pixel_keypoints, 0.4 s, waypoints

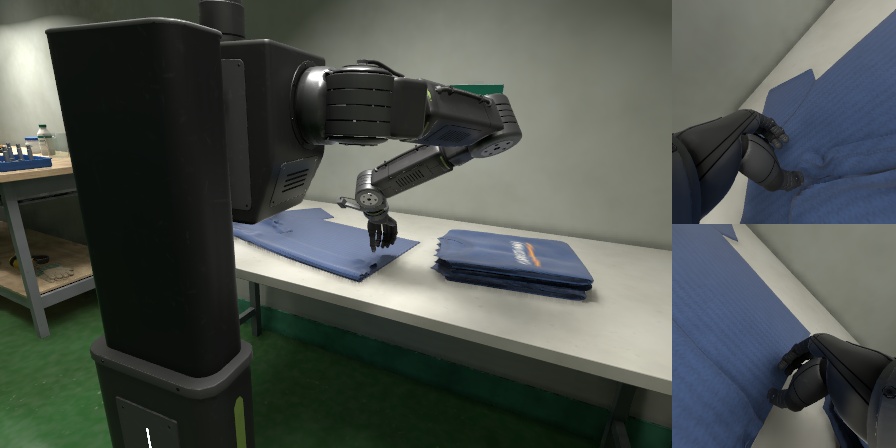R 111 60 1011, -2 96 28, 48 -24 84, 28, tips 13 21 104, 17 61 105, 3 61 105, -10 61 102, -24 63 92. L -230 -57 1358, -2 96 28, -57 22 -79, 42, tips 12 -12 105, 18 -67 105, 3 -66 105, -10 -67 102, -23 -68 92. Base. Camera 408, 1 -96 -30

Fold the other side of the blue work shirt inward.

R533473463524544456535536463t500497500i500500500m500500500r500500500l500500500 L435430504428481496442476503t500500500i500500500m500500500r500500500l500500500 B500500500
